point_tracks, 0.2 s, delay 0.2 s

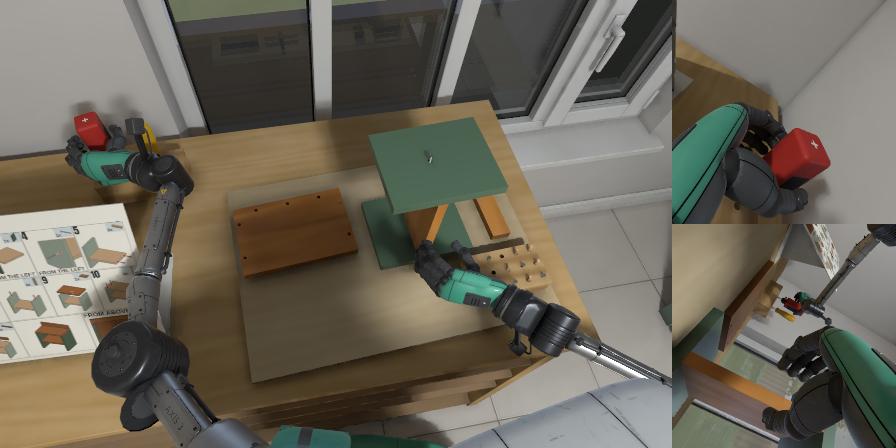R 188 48 825, -22 -73 65, -98 19 -11, 45, tips 15 17 125, 21 77 126, 4 76 125, -12 77 122, -28 79 109. L -468 -170 895, -46 -62 64, 88 -41 24, 54, tips 15 -12 125, 21 -81 126, 4 -81 126, -12 -82 121, -28 -84 109. Base. Camera 880, 1 -50 -87
0: (466.6, 306.7, 0.747)
1: (456.8, 246.5, 0.828)
2: (422.4, 253.5, 0.821)
3: (0.015, 0.017, 0.125)
4: (0.021, 0.077, 0.126)
5: (0.004, 0.076, 0.125)
6: (-0.012, 0.077, 0.122)
7: (-0.028, 0.079, 0.109)
10: (102.7, 169.1, 0.818)
11: (113.4, 128.7, 0.904)
12: (74.9, 142.7, 0.886)
13: (0.015, -0.012, 0.125)
14: (0.021, -0.081, 0.126)
15: (0.004, -0.081, 0.126)
16: (-0.012, -0.082, 0.121)
17: (-0.028, -0.084, 0.109)
base: (0.000, 0.000, 0.000)

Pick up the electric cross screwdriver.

0: (466.6, 306.6, 0.747)
1: (456.9, 246.5, 0.828)
2: (422.4, 253.6, 0.821)
7: (-0.028, 0.078, 0.109)
10: (102.5, 168.0, 0.820)
11: (111.9, 128.4, 0.905)
12: (76.2, 141.3, 0.889)
13: (0.015, -0.015, 0.125)
14: (0.021, -0.077, 0.126)
15: (0.004, -0.077, 0.126)
16: (-0.012, -0.078, 0.121)
17: (-0.028, -0.080, 0.109)
